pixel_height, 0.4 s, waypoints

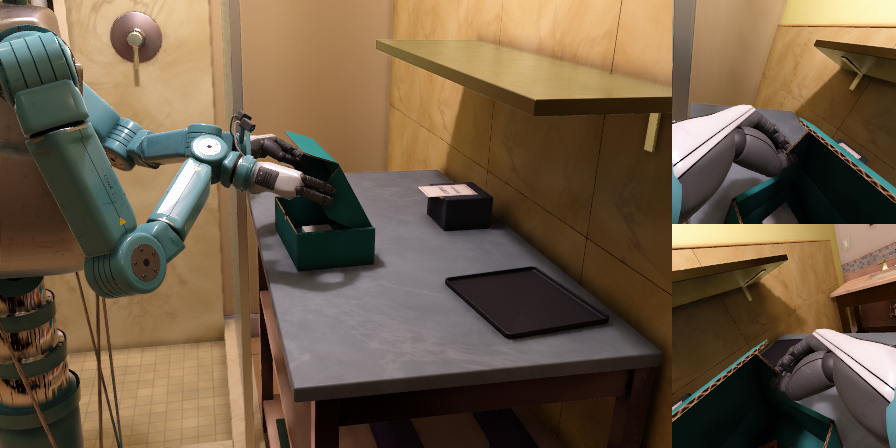R -13 378 1204, 78 42 46, 53 -6 -84, 0, tips 17 40 123, 22 54 124, 4 53 124. L -65 377 1410, 91 42 -4, -6 5 -100, 0, tips 17 -39 124, 20 -53 124, 4 -52 124. Base. Camera 526, 0 34 94, 100 -1 0

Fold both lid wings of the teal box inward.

R316208118501497494500t498514494i499491496m500498499 L294177118503503498500t500496499i500503499m500501500 B500500500
